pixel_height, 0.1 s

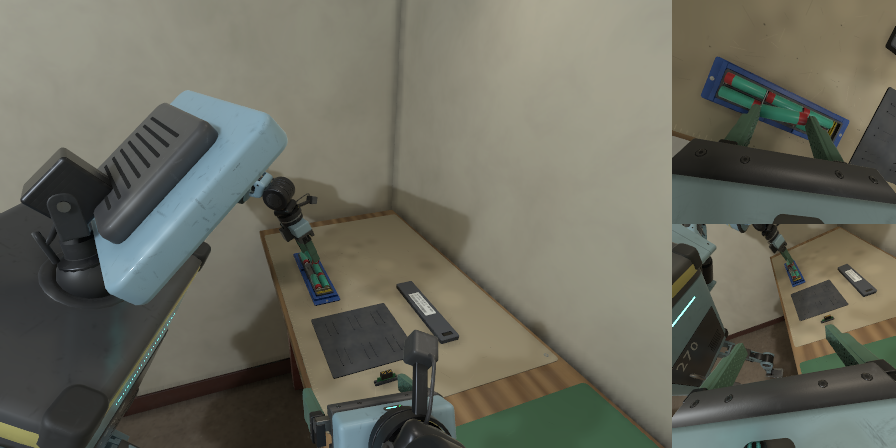R 19 376 303, -26 49 83, 96 10 24, 110. L -90 549 923, 33 94 9, 50 -9 -86, 64. Base. Camera 623, -1 44 90, 100 2 0

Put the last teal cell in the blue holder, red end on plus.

R358392247 L307256060508521504491 B500500500
